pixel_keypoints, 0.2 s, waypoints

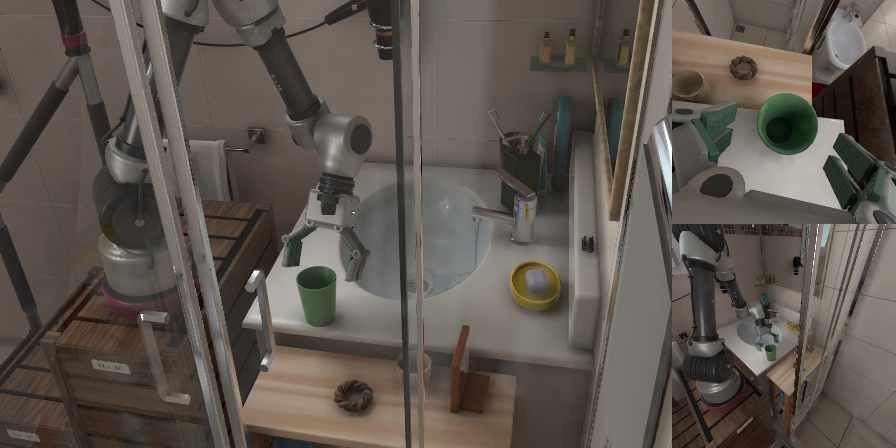R -26 88 1325, -17 98 7, -91 -18 38, 112. Camera 878, -7 -84 -54

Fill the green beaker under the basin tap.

R493494501505601506459584495
